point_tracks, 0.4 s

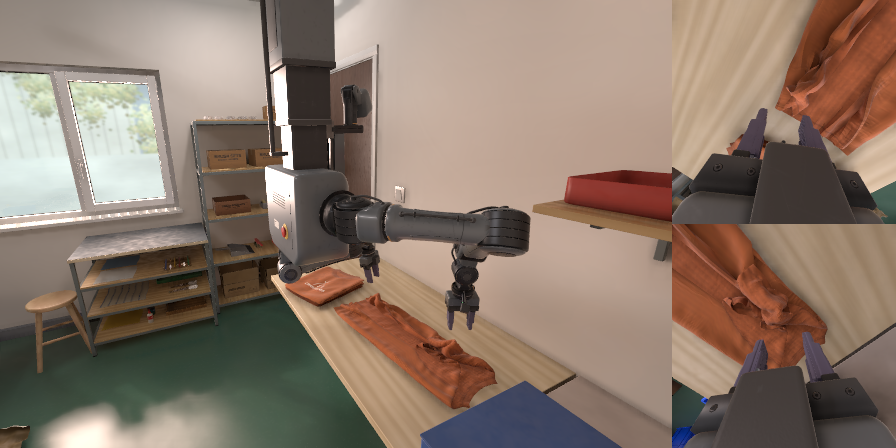R 414 336 1090, 7 92 39, 99 -4 -10, 52. L 173 247 1519, 21 92 34, -60 40 -69, 47. Base. Camera 1587, -2 -96 -27
0: (461.4, 293.6, 1.043)
1: (447.6, 323.6, 1.094)
2: (469.7, 323.5, 1.086)
10: (367.5, 253.3, 1.478)
11: (368.3, 279.8, 1.495)
12: (375.8, 272.5, 1.542)
base: (0.000, 0.000, 0.000)

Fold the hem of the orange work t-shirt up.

0: (465.2, 293.4, 1.053)
1: (451.8, 325.8, 1.089)
2: (471.4, 322.6, 1.100)
10: (370.2, 252.8, 1.487)
11: (368.2, 279.2, 1.503)
12: (377.3, 273.3, 1.545)
